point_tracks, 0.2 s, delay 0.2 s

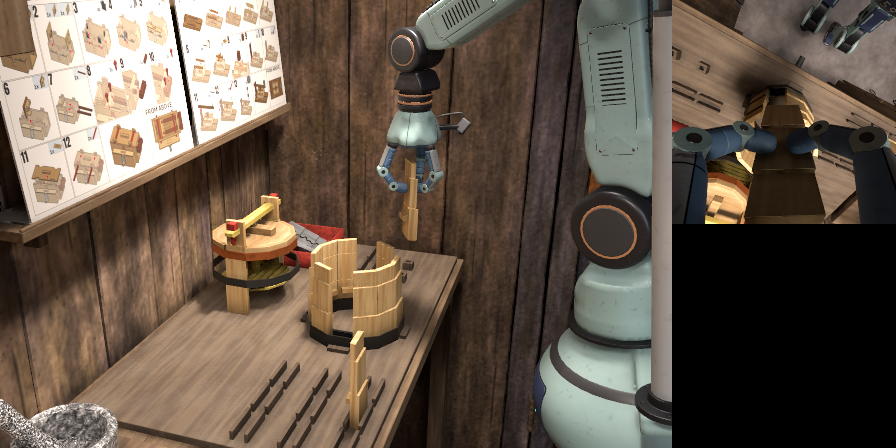R 138 -58 1257, 2 94 35, -36 33 -87, 14, tips 0 -16 131, 12 4 131, -14 8 132. Base. Camera 675, 0 -94 -35
0: (413.4, 124.8, 1.215)
1: (414.3, 187.9, 1.271)
2: (409.4, 193.3, 1.242)
3: (0.000, -0.016, 0.131)
4: (0.012, 0.004, 0.131)
5: (-0.014, 0.008, 0.132)
base: (0.000, 0.000, 0.000)

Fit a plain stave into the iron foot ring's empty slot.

0: (411.5, 175.3, 1.264)
1: (411.4, 234.7, 1.316)
2: (408.8, 238.6, 1.298)
3: (0.000, -0.014, 0.130)
4: (0.006, 0.005, 0.128)
5: (-0.006, 0.004, 0.128)
